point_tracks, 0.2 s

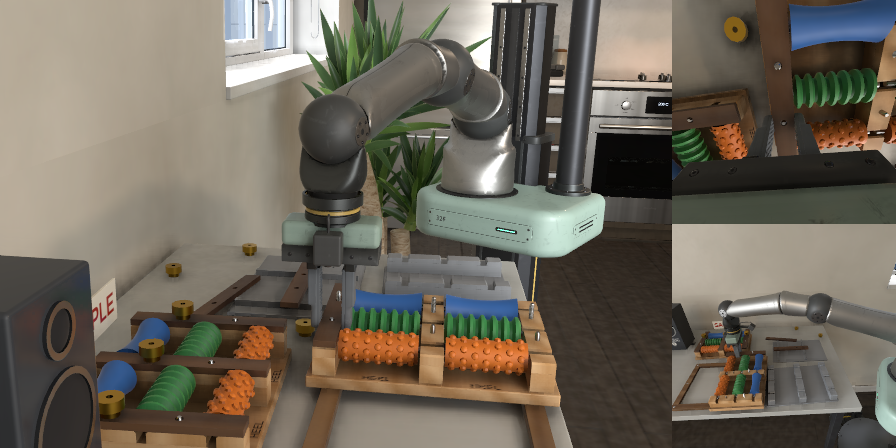R -5 110 893, -1 96 26, 99 5 -13, 25. Base. Camera 409, 2 -97 -26
0: (331.8, 217.8, 0.862)
1: (312.2, 314.1, 0.896)
2: (349.6, 316.4, 0.891)
base: (0.000, 0.000, 0.000)

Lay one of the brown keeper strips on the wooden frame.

0: (331.8, 217.8, 0.862)
1: (307.7, 313.9, 0.897)
2: (354.2, 316.8, 0.890)
